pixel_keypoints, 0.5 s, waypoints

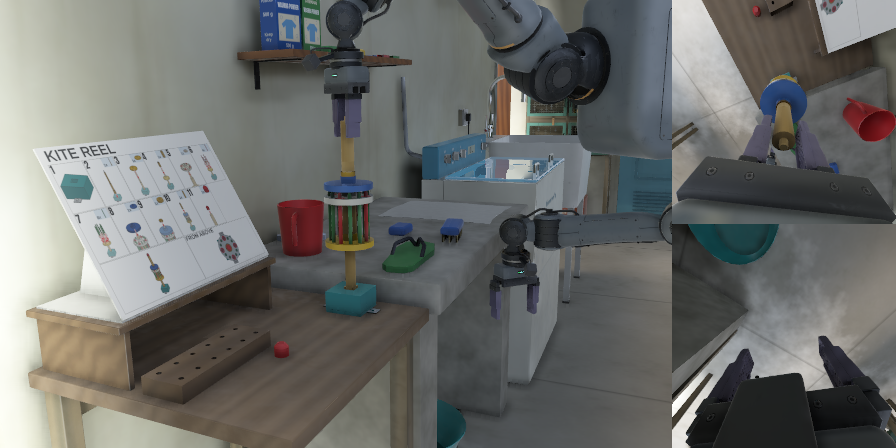R 447 218 1572, 3 98 21, 95 -9 30, 94. L 22 -185 1244, 2 98 21, -50 -17 85, 35. Base. Camera 1147, -3 -98 -21

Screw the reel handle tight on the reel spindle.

R677559500 L509268501496361481523360520 B500500500
